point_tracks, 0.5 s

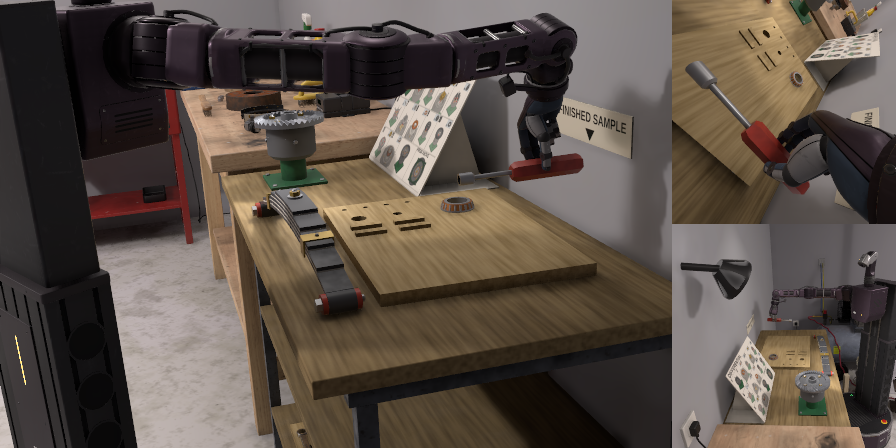R 328 -96 1289, 29 95 8, -18 -3 98, 22, tips 19 22 104, 22 58 106, 5 57 107, -8 36 47, -18 35 42. Base. Camera 514, -7 -95 -31
0: (522.6, 88.2, 1.280)
1: (549.0, 161.3, 1.268)
2: (537.4, 162.5, 1.310)
3: (0.019, 0.022, 0.104)
4: (0.022, 0.058, 0.106)
5: (0.005, 0.057, 0.107)
6: (-0.008, 0.036, 0.047)
7: (-0.018, 0.035, 0.042)
base: (0.000, 0.000, 0.000)

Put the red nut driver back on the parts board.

0: (522.5, 114.7, 1.293)
1: (546.5, 187.4, 1.289)
2: (539.2, 187.7, 1.315)
3: (0.017, 0.043, 0.097)
4: (0.020, 0.045, 0.103)
5: (0.004, 0.044, 0.102)
6: (-0.008, 0.037, 0.047)
